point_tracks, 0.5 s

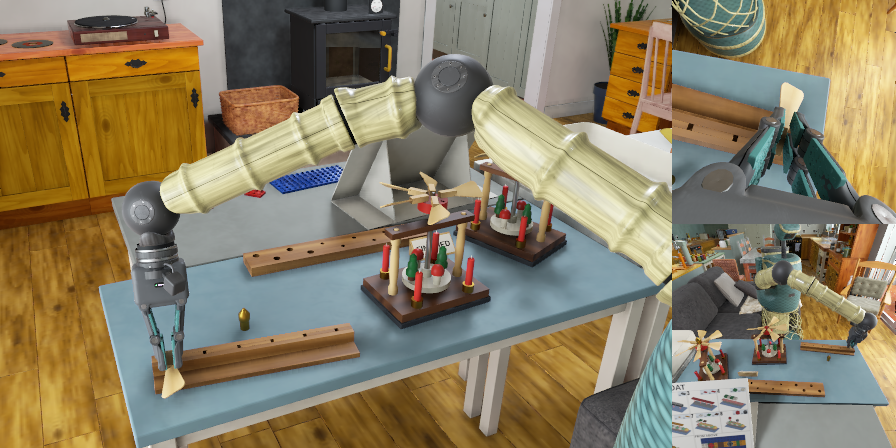R -263 205 1027, 8 99 13, -96 12 -26, 10. Base. Camera 705, 1 -89 -45
0: (159.1, 278.7, 1.011)
1: (177.9, 351.5, 1.031)
2: (158.4, 354.7, 1.023)
base: (0.000, 0.000, 0.000)

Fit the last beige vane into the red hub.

0: (157.3, 255.0, 0.993)
1: (173.2, 330.1, 1.011)
2: (159.9, 332.2, 1.005)
